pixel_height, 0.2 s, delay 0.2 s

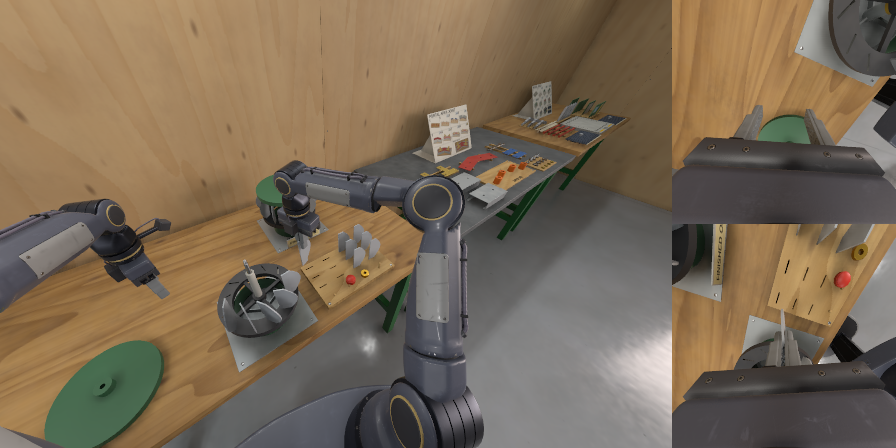R -101 493 467, 0 100 1, 85 0 -52, 2. L -454 496 323, 1 100 0, 78 -1 -63, 60. Base. Camera 672, 0 66 75, 100 0 0

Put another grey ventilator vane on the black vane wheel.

R283256195499478500498 L156285176 B500500500
